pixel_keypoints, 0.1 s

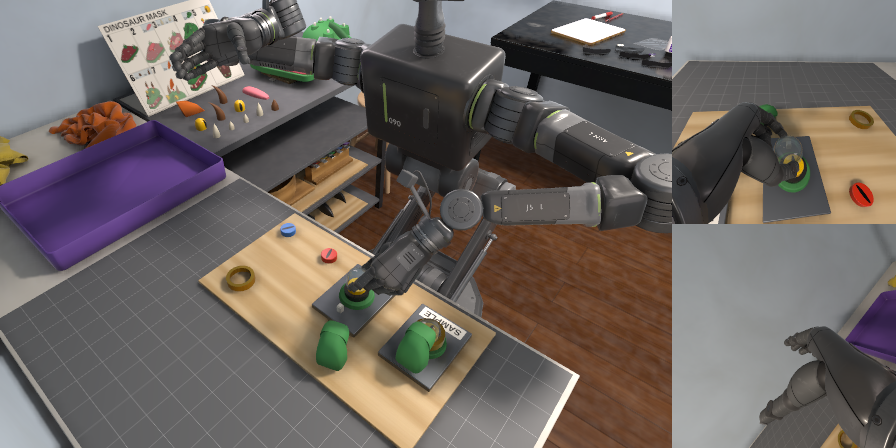R -214 -281 768, -3 74 -67, -100 0 5, 96, tips 15 -12 123, 21 106 124, 4 106 125, -13 107 122, -28 104 102. L 45 99 842, -53 37 76, 50 -58 64, 24, tips 15 -20 124, 16 -73 125, 6 -45 63, -10 -43 56, -22 -42 51. Base. Camera 733, -2 -74 -67

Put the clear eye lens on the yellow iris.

R388206500408252500341254500 L561547526526568519518583531t501487498i501512498m500500500r500500500l500500500 B500500500
